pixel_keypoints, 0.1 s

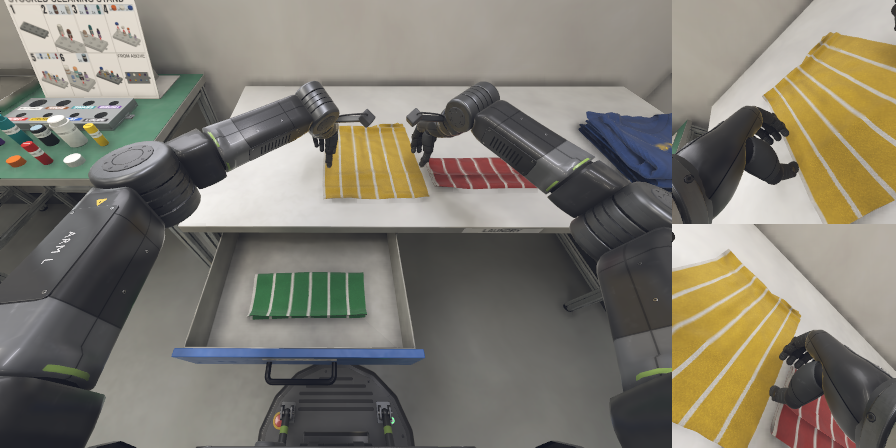R 235 -194 683, -1 58 81, -9 -81 58, 44, tips 15 17 124, 21 76 125, 4 76 125, -13 77 122, -28 79 109. L -16 -192 682, 0 58 81, -8 81 -58, 44, tips 15 -17 124, 21 -76 126, 4 -76 125, -13 -76 121, -27 -78 110. Base. Head 0 47. Camera 1297, 0 -59 -81

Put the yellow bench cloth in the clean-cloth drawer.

R590340538581409534575387532t500500500r500500500l500500500 L493343536492409536494391527t500500500i500500500r500501500l500500500 B500500500
